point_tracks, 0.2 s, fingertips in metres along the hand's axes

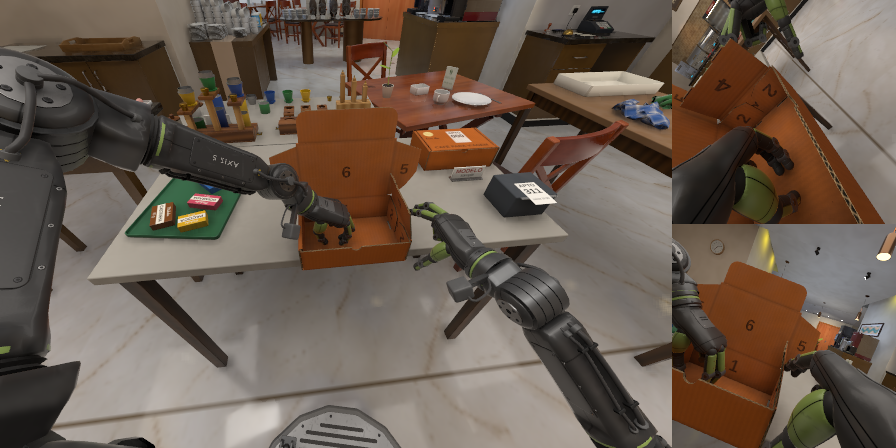R 171 31 528, -40 16 90, -6 -99 15, 96, tips 15 -12 123, 23 106 124, 6 107 125, -10 40 66, -21 39 60. L -6 39 618, 0 61 79, -99 12 -9, 25, tips 15 -26 124, 24 -66 125, 6 -67 125, -10 -40 66, -21 -39 59. Base. Head 6 45. Camera 1283, 0 -71 -71
0: (463.4, 229.9, 0.419)
1: (417.6, 264.7, 0.519)
2: (411.9, 210.9, 0.536)
3 thumb: (0.015, -0.012, 0.123)
4 index: (0.023, 0.106, 0.124)
5 middle: (0.006, 0.107, 0.125)
6 ring: (-0.010, 0.040, 0.066)
7 little: (-0.021, 0.039, 0.060)
10: (332.1, 207.0, 0.523)
11: (323.6, 239.8, 0.616)
12: (341.3, 237.5, 0.620)
13 thumb: (0.015, -0.026, 0.124)
14 index: (0.024, -0.066, 0.125)
15 middle: (0.006, -0.067, 0.125)
16 ring: (-0.010, -0.040, 0.066)
17 little: (-0.021, -0.039, 0.059)
base: (0.000, 0.000, 0.000)
head: (0.103, 0.786)

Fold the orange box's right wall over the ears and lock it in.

0: (451.9, 228.8, 0.415)
1: (407.8, 263.0, 0.516)
2: (406.3, 209.0, 0.535)
3 thumb: (0.015, -0.009, 0.124)
4 index: (0.024, 0.102, 0.125)
5 middle: (0.006, 0.105, 0.125)
6 ring: (-0.010, 0.040, 0.065)
10: (332.1, 210.9, 0.530)
11: (321.7, 243.0, 0.622)
12: (341.5, 240.7, 0.627)
13 thumb: (0.015, -0.025, 0.124)
14 index: (0.025, -0.076, 0.127)
17 little: (-0.021, -0.040, 0.059)
head: (0.101, 0.785)
